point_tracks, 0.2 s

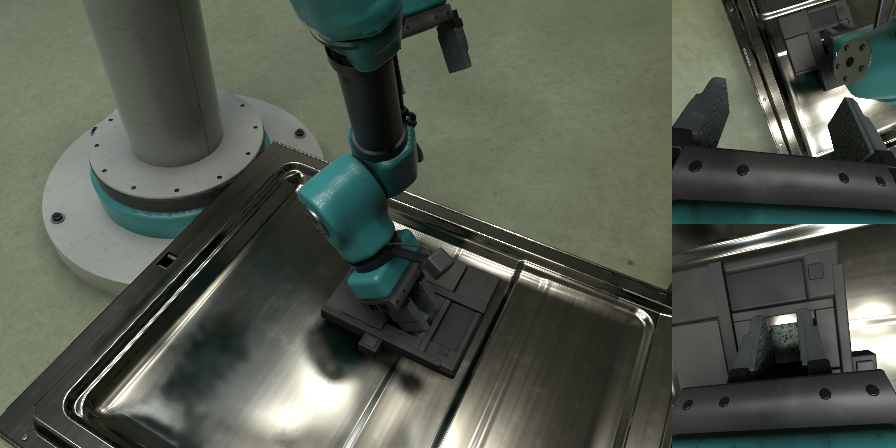R 107 115 784, 54 75 37, -50 65 -58, 25. L 113 -189 763, 35 91 21, -84 40 -36, 94. Camera 681, -1 -67 -74
0: (369.4, 242.9, 0.739)
1: (424.9, 299.2, 0.797)
2: (410.3, 324.6, 0.771)
10: (393.6, -22.5, 0.737)
11: (387.8, 87.6, 0.742)
12: (459.5, 59.1, 0.783)

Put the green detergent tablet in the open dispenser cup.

0: (369.6, 243.4, 0.739)
1: (424.5, 300.6, 0.796)
2: (411.1, 323.9, 0.772)
